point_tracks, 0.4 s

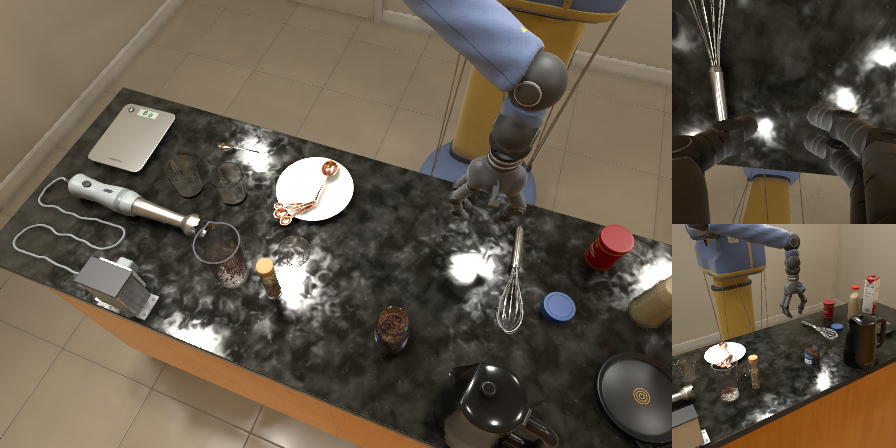R 317 -25 1051, 3 53 85, -95 -26 19, 49, tips 0 -39 176, 15 33 178, -15 33 178. Camera 1032, -4 -51 -86
0: (494.0, 178.3, 0.949)
1: (496.3, 215.6, 1.044)
2: (464.4, 207.5, 1.057)
3: (0.000, -0.039, 0.176)
4: (0.015, 0.033, 0.178)
5: (-0.015, 0.033, 0.178)

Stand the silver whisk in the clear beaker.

0: (530.1, 199.9, 0.965)
1: (528.6, 235.9, 1.059)
2: (497.4, 228.2, 1.072)
3: (0.000, -0.037, 0.176)
4: (0.015, 0.034, 0.178)
5: (-0.015, 0.034, 0.178)
